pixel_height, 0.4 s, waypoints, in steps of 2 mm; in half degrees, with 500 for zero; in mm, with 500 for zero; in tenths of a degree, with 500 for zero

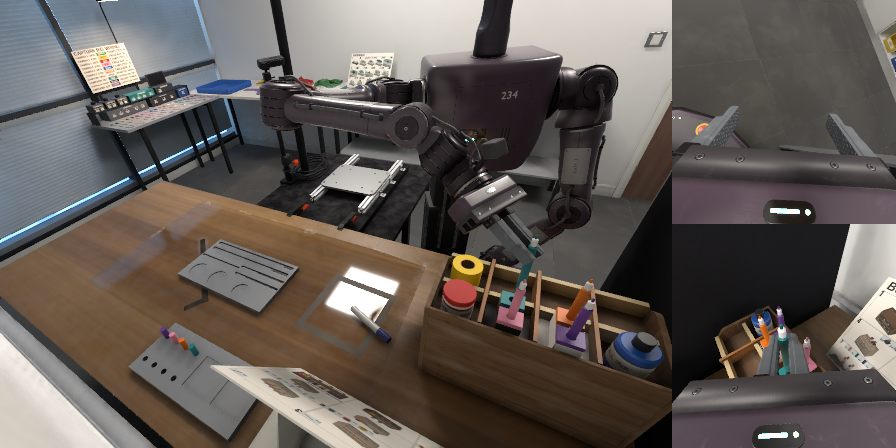R 259 340 346, 45 48 -75, -86 2 -51, 11. L 622 962 833, 68 72 14, 54 -36 -77, 110. Base. Camera 1576, -6 60 80, 100 10 0

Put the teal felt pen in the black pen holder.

R516255612490499483489 L517279307500500500500 B500500500
